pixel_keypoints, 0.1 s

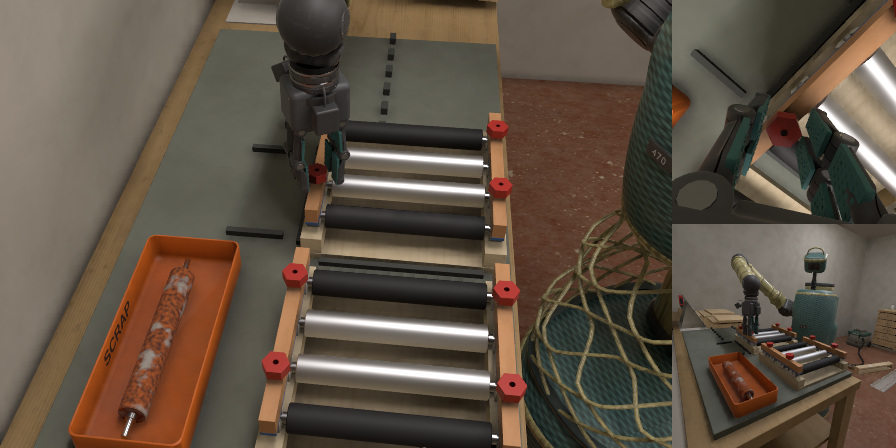R -27 -78 1079, 0 72 69, 94 -24 25, 38. Base. Camera 814, 0 -73 -69

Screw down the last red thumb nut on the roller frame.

R478309501466430493494402508 B500500500
